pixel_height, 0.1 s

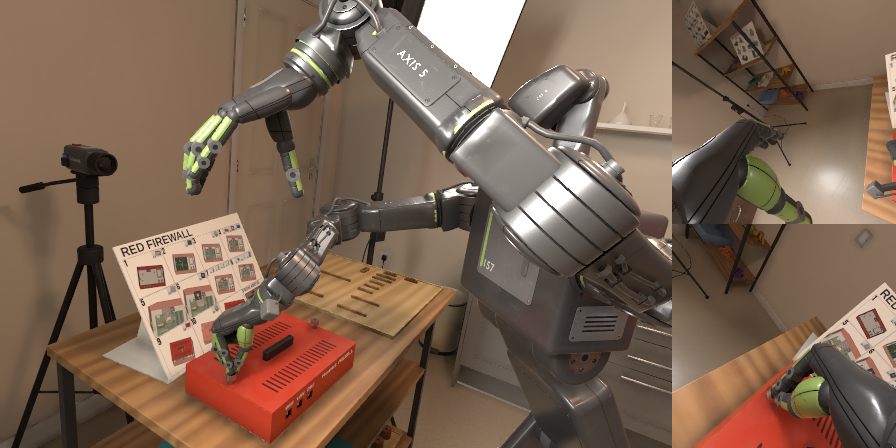R -143 462 670, 0 100 0, -99 0 13, 0, tips 13 41 125, 23 46 124, 6 49 124, -10 41 61, -21 40 55. L -95 90 487, 0 100 0, 97 0 23, 96, tips 15 12 123, 21 -106 124, 4 -106 125, -13 -107 122, -28 -104 102. Base. Camera 568, 3 25 97, 99 -11 0

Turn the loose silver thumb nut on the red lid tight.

R231369100500559500500t503514495i499496498m500495498r499500497l500500498 L247184478500500500500 B500500500
